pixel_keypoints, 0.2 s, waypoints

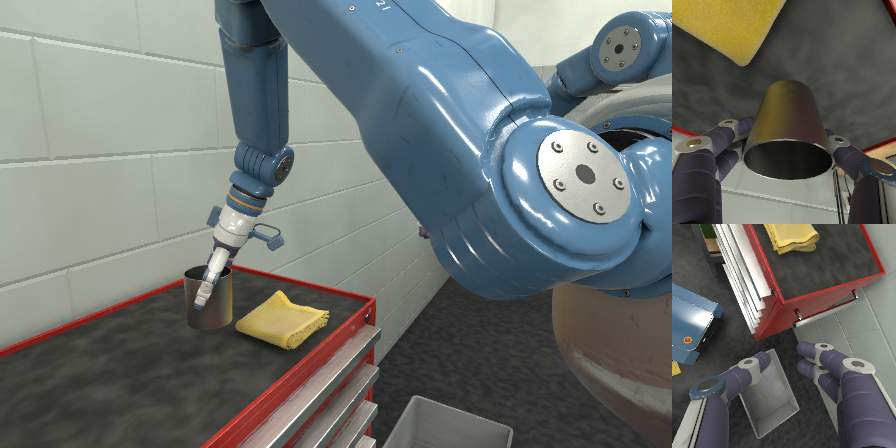R 221 29 920, -54 82 16, -59 -51 63, 28, tips 0 -23 146, 12 22 146, -12 22 147. L -212 105 676, -43 88 19, 9 25 -96, 64, tips 0 46 145, 12 -37 146, -12 -35 146. Camera 389, 1 -97 -24

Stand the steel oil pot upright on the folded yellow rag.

R628451500603525503590510498t500500500i500500500m500500500 L421492535390596548397573523t500470494i500524495m500524494
